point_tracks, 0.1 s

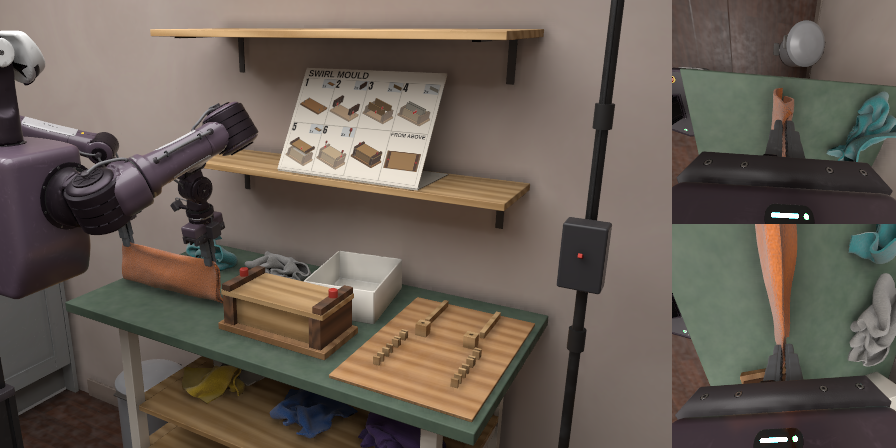R -332 96 1684, 9 89 44, 50 -42 76, 4. L -595 49 1832, 9 89 44, 50 -42 76, 4. Base. Camera 1588, 0 -95 -30
0: (200.6, 218.6, 1.631)
1: (205.9, 261.6, 1.674)
2: (211.9, 257.4, 1.693)
10: (117.2, 202.3, 1.779)
11: (130.4, 238.4, 1.841)
12: (124.1, 242.1, 1.822)
base: (0.000, 0.000, 0.000)

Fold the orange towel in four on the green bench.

0: (194.9, 225.4, 1.617)
1: (202.8, 267.1, 1.667)
2: (207.7, 263.1, 1.682)
10: (111.4, 208.3, 1.765)
11: (126.3, 243.4, 1.830)
12: (121.1, 247.0, 1.816)
